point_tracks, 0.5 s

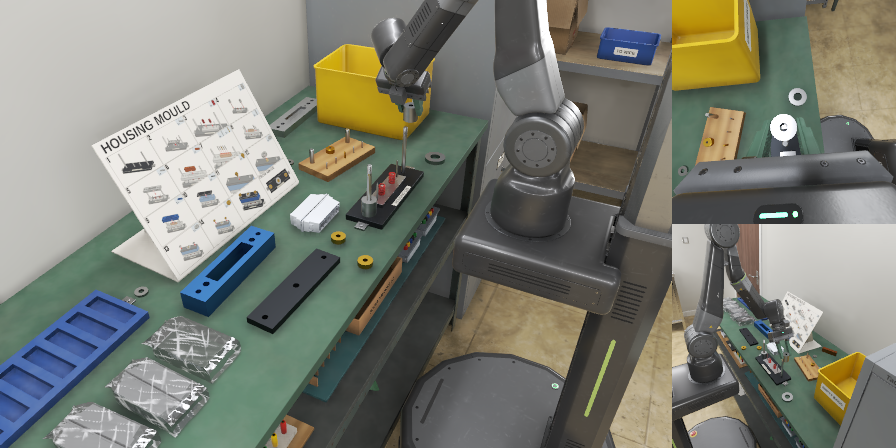R 174 -270 1360, 27 41 87, 88 26 -39, 33. Base. Camera 761, -2 -81 -59
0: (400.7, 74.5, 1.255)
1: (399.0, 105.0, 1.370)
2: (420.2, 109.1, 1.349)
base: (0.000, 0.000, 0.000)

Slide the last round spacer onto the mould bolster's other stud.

0: (396.9, 77.2, 1.244)
1: (402.1, 109.0, 1.352)
2: (410.1, 110.6, 1.344)
